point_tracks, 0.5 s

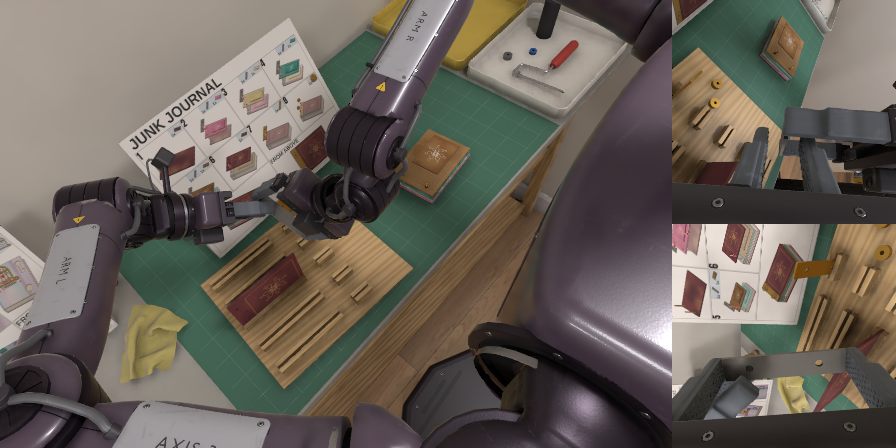R -82 -16 752, -58 13 80, 71 57 42, 104. L -119 -24 738, 80 -9 60, 59 -14 -80, 26. Base. Camera 831, -13 -51 -85
0: (326.9, 200.7, 0.656)
1: (255.7, 190.7, 0.726)
2: (312.9, 234.3, 0.778)
10: (187.7, 214.2, 0.666)
11: (268.0, 205.9, 0.720)
12: (254.9, 210.6, 0.757)
base: (0.000, 0.000, 0.000)

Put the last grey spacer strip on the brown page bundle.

0: (330.1, 198.3, 0.659)
1: (263.3, 191.8, 0.734)
2: (313.6, 230.6, 0.778)
10: (169.5, 216.5, 0.649)
11: (252.9, 209.2, 0.704)
12: (239.7, 212.8, 0.741)
